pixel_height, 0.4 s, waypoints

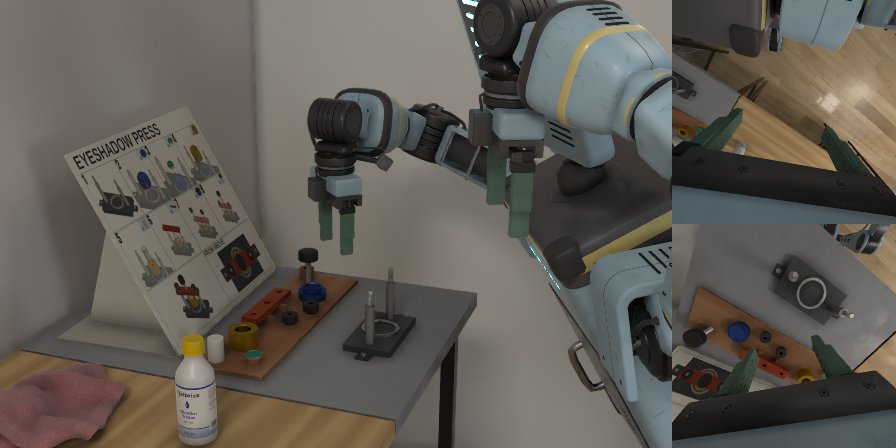R -3 535 1530, 0 100 -1, 41 -1 -91, 74. L 191 323 1027, 0 100 0, 4 0 -100, 110. Base. Camera 693, 0 31 95, 100 1 0

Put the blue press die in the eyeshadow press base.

R312270063500483501491 L505209370500500500500 B500500500
